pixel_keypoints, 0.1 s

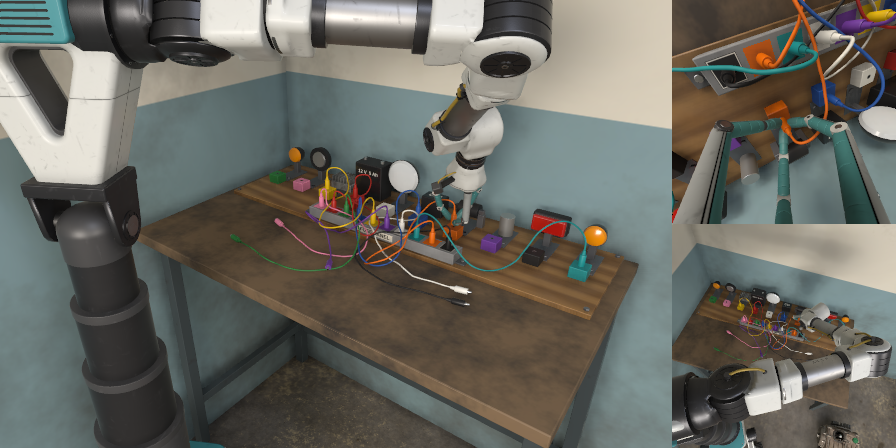R 278 -13 1216, 3 58 81, -7 -81 58, 6, tips 0 -9 197, 9 7 198, -8 4 198. Base. Camera 608, -1 -89 -46

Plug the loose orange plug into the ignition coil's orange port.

R625440500618497498616481502t500515495i478485489m522487490 B500500500
